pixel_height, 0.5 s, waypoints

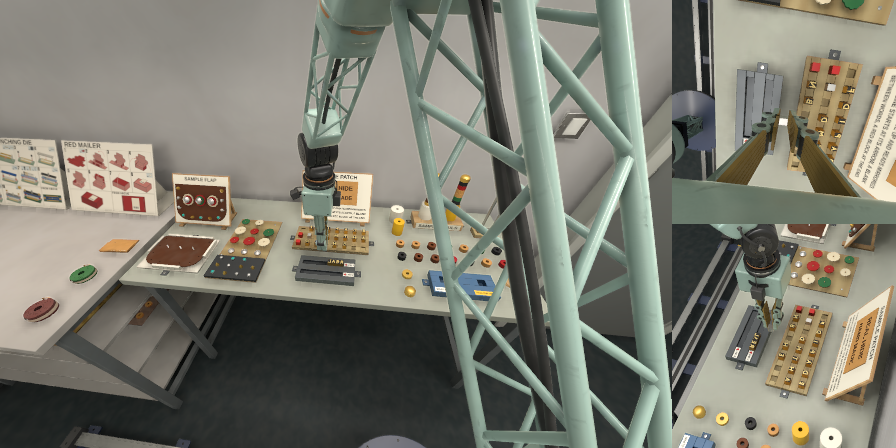R -48 575 578, 0 100 1, 11 -1 99, 16. Camera 660, 0 65 76, 100 0 0

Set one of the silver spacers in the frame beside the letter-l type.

R321251078499500500497
